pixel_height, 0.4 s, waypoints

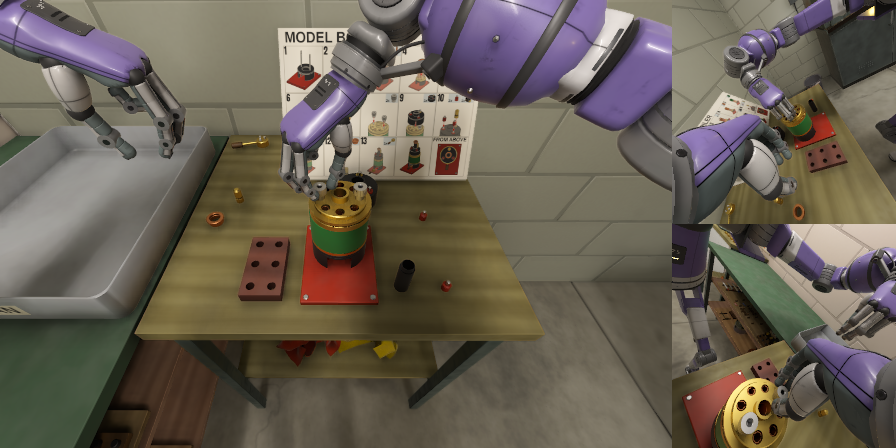R -22 252 301, 1 100 0, -89 1 -46, 17, tips 15 30 124, 24 61 126, 6 63 125, -10 40 66. L -225 179 286, 0 100 0, -97 0 -26, 26, tips 15 -27 124, 24 -68 126, 7 -67 125, -10 -40 66. Base. Head 0 48. Camera 411, 0 74 67, 100 0 0

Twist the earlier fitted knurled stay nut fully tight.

R319184159500500500483t502516495i498490498m500492498r500500498 L144144233500500500499t500500500i500501499m500500500r500501499 B500500500
